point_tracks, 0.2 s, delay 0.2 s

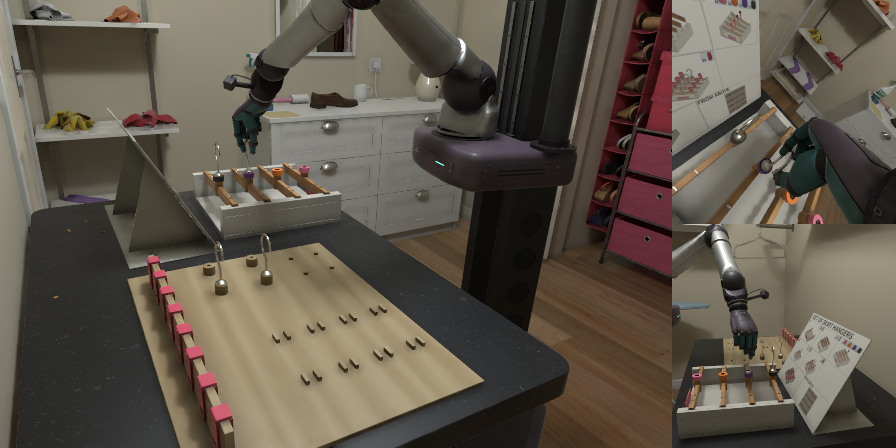R -230 -196 1278, 1 95 32, -67 -23 70, 11, tips 12 28 124, 16 65 125, 6 44 75, -10 40 66, -22 39 60. Base. Camera 1223, 3 -93 -37
0: (242.6, 99.4, 1.239)
1: (249.4, 147.9, 1.267)
2: (242.9, 146.4, 1.289)
3: (0.012, 0.028, 0.124)
4: (0.016, 0.065, 0.125)
5: (0.006, 0.044, 0.075)
6: (-0.010, 0.040, 0.066)
7: (-0.022, 0.039, 0.060)
base: (0.000, 0.000, 0.000)

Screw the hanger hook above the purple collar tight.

0: (241.9, 100.0, 1.237)
1: (252.0, 147.8, 1.272)
2: (241.7, 147.2, 1.285)
3: (0.028, 0.030, 0.123)
4: (0.011, 0.071, 0.125)
7: (-0.021, 0.039, 0.059)
